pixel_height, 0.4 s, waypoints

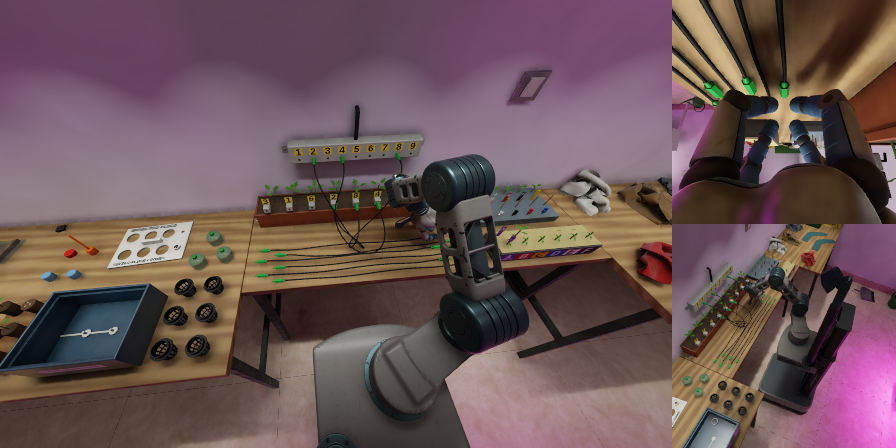R 388 674 537, 62 78 6, 48 -44 76, 29, tips 0 -24 157, 24 0 157, 0 24 158, -24 0 158. Base. Head -8 50. Camera 727, 0 77 64, 100 0 0

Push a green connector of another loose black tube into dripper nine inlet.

R434232029500499500501t500500500i500500500m500500500r500500501 B500500500
